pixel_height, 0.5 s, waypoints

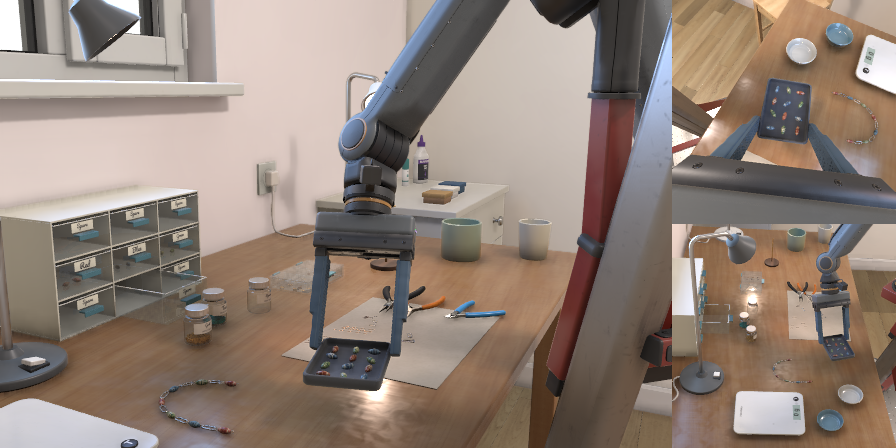R 25 311 798, -10 87 -49, -98 0 19, 89. Camera 385, 0 20 98, 100 0 0

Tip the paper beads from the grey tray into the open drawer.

R344322092500523500496
